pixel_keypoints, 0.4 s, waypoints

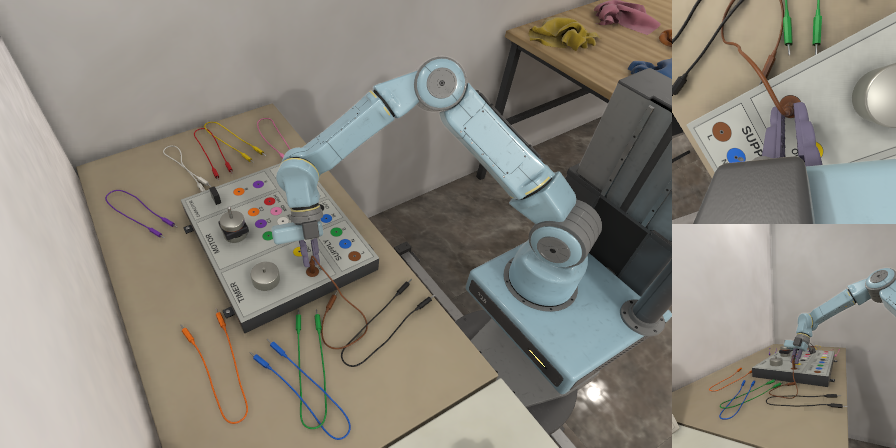R -49 77 1060, 14 96 26, -97 18 -15, 11. Base. Camera 918, -2 -67 -74

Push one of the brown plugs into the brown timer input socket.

R468473501487549503467555500 B500500500
